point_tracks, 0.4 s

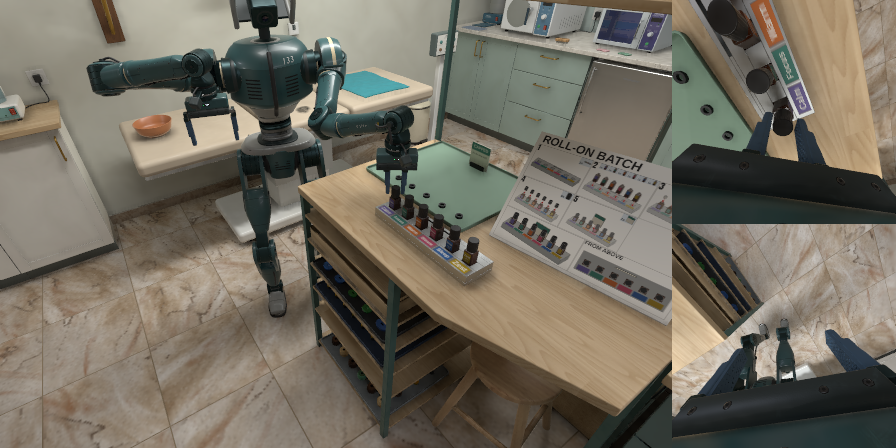R -352 -251 1120, 4 80 60, -97 17 -16, 110. L 172 -102 1112, 5 80 59, -99 -3 11, 32. Base. Camera 685, -4 -80 -60
0: (204.6, 96.1, 1.048)
1: (237.2, 134.3, 1.130)
2: (191.7, 140.1, 1.110)
10: (396.2, 150.1, 1.041)
11: (385.2, 187.8, 1.115)
12: (403.3, 188.1, 1.109)
base: (0.000, 0.000, 0.000)

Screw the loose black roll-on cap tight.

0: (204.7, 96.2, 1.048)
1: (237.2, 134.3, 1.130)
2: (191.7, 140.1, 1.110)
10: (396.3, 150.1, 1.042)
11: (390.9, 187.6, 1.115)
12: (397.7, 188.4, 1.110)
